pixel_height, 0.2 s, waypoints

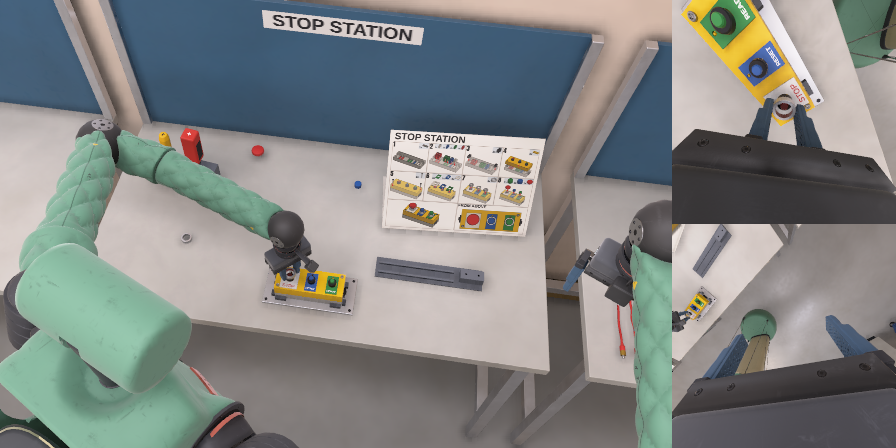R 441 877 424, 0 100 0, 80 0 -59, 110. L -99 1427 775, 0 100 0, -83 0 -56, 30. Base. Camera 1525, 1 84 54, 100 -2 0

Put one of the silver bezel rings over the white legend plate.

R604302648 L289272088500500500490 B500500500
